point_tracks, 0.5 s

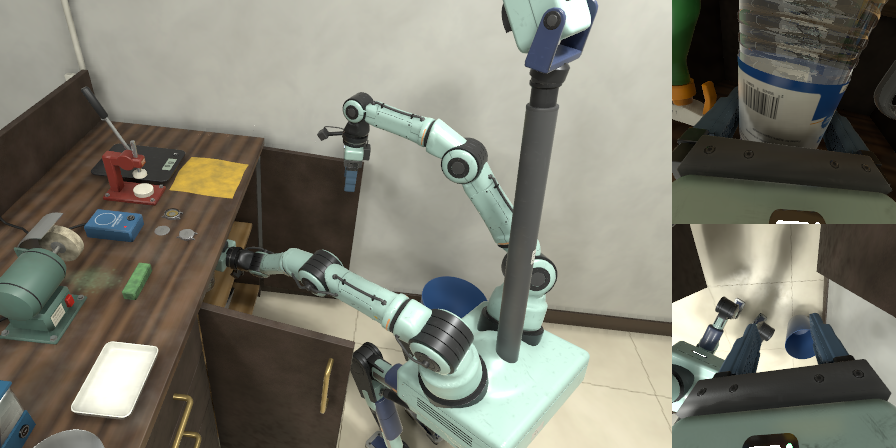R 39 -126 1319, -8 77 63, 2 -63 77, 62. L -434 69 1386, -96 -23 14, -25 60 -76, 94. Camera 1548, 8 -77 -63
0: (353.2, 142.3, 1.243)
1: (348.8, 187.4, 1.287)
2: (348.6, 171.3, 1.351)
10: (228.1, 255.4, 1.369)
11: (181.5, 258.4, 1.343)
12: (200.1, 234.3, 1.430)

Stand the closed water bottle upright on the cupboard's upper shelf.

0: (353.3, 142.3, 1.243)
1: (348.8, 187.4, 1.287)
2: (348.6, 171.3, 1.351)
10: (247.1, 260.6, 1.361)
11: (200.7, 263.8, 1.336)
12: (218.2, 239.2, 1.422)
